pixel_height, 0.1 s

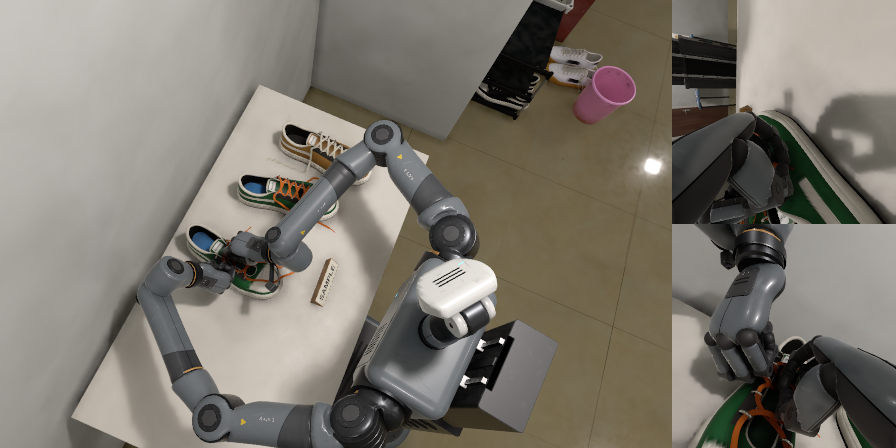R -119 1373 390, -29 96 -1, -85 -25 46, 0, tips 17 39 107, 24 50 109, 6 44 69, -13 42 61. L -159 1381 363, 12 73 67, -82 -31 49, 0, tips 17 -40 107, 24 -51 109, 6 -44 74, -13 -40 66. Base. Camera 1452, 10 93 34, 99 -11 0

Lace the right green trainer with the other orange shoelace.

R236257079t501502499i500498498m500500499r500500500 L220268074t501495498i500504498m500500497r500500497
